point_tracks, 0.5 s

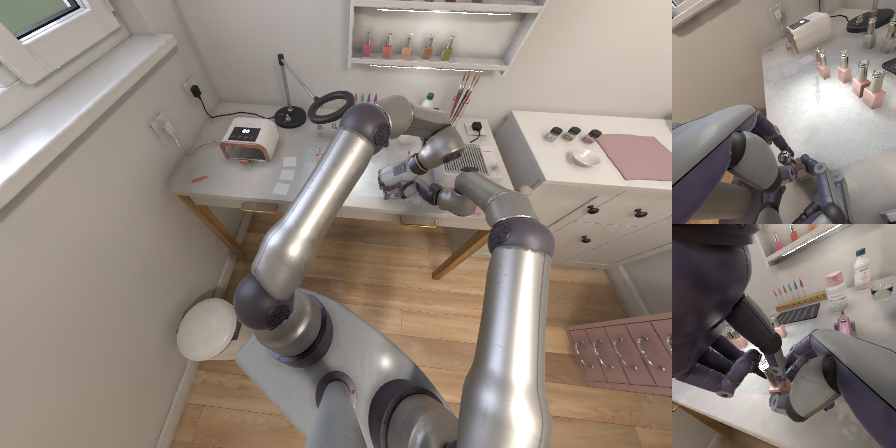R 194 -121 827, -84 25 49, 4 -86 51, 26, tips 17 29 137, 24 72 138, 6 72 138, -11 28 70. L 185 -131 800, 7 35 93, 100 -9 -4, 0, tips 17 -35 137, 23 -61 138, 5 -32 79, -11 -27 70. Camera 678, 0 -52 -86
0: (420.9, 179.2, 0.769)
1: (388.1, 195.3, 0.816)
2: (387.2, 185.5, 0.839)
3: (0.017, 0.029, 0.137)
4: (0.024, 0.072, 0.138)
5: (0.006, 0.072, 0.138)
6: (-0.011, 0.028, 0.070)
10: (392.5, 166.6, 0.688)
11: (389.5, 186.0, 0.799)
12: (383.9, 186.5, 0.800)
13: (0.017, -0.035, 0.137)
14: (0.023, -0.061, 0.138)
15: (0.005, -0.032, 0.079)
16: (-0.011, -0.027, 0.070)

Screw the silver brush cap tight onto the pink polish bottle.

0: (420.9, 179.2, 0.769)
1: (388.0, 193.7, 0.819)
2: (387.3, 187.1, 0.835)
3: (0.018, 0.042, 0.133)
4: (0.023, 0.065, 0.136)
5: (0.005, 0.065, 0.136)
10: (390.5, 165.6, 0.690)
11: (389.3, 186.4, 0.799)
12: (383.7, 185.7, 0.802)
13: (0.022, -0.059, 0.128)
14: (0.021, -0.037, 0.126)
